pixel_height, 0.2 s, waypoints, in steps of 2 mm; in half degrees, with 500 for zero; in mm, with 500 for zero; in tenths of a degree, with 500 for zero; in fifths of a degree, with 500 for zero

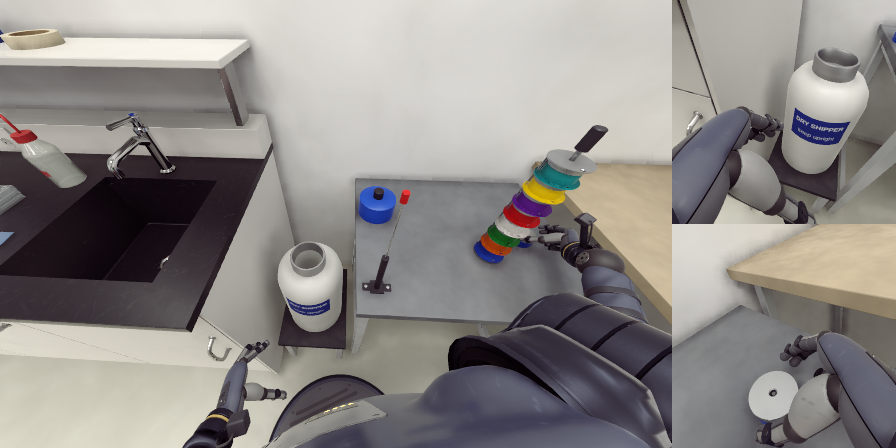R 635 564 449, -29 67 69, 92 0 38, 81, tips 15 -1 125, 24 94 126, 6 95 125, -10 40 66, -21 39 59. L -151 625 91, 55 77 33, 52 0 -85, 96, tips 15 12 123, 21 -106 124, 4 -106 125, -13 -107 122, -28 -104 102. Base. Head -21 49. Camera 1057, 0 75 66, 100 0 0

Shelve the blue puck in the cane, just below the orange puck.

R528235237500500500499t500500500i500501500m500500500r500500500l500500500 L271368216 B500500500
